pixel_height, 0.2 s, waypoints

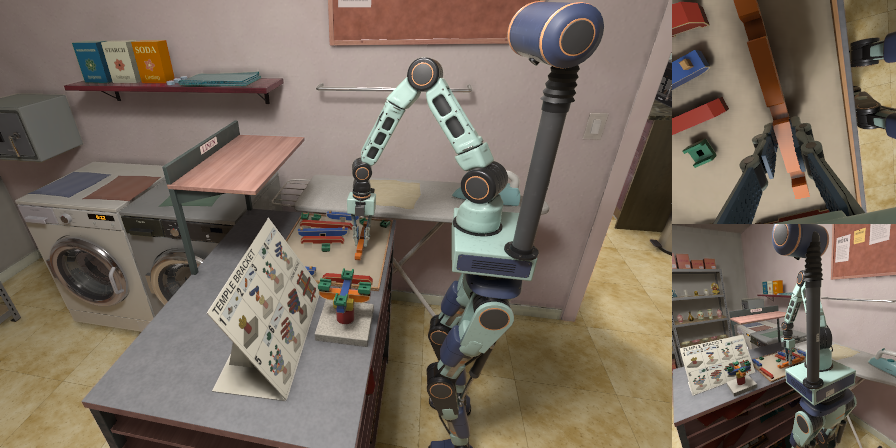R 68 789 1243, -1 100 0, 98 1 -19, 19. Base. Camera 844, -2 50 87, 100 3 0

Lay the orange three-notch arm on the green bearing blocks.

R359233095500509500491 B500500500
